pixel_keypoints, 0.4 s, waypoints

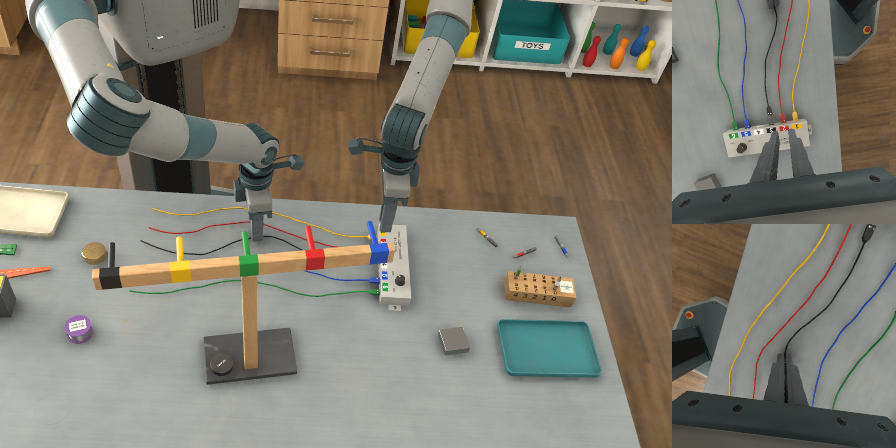R -173 22 1585, -8 66 74, 20 74 -64, 2. L 105 -5 1525, -8 66 75, 2 -75 66, 18. Camera 2022, 8 -66 -75

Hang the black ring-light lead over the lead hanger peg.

R420453495420506494421514497 L556435500
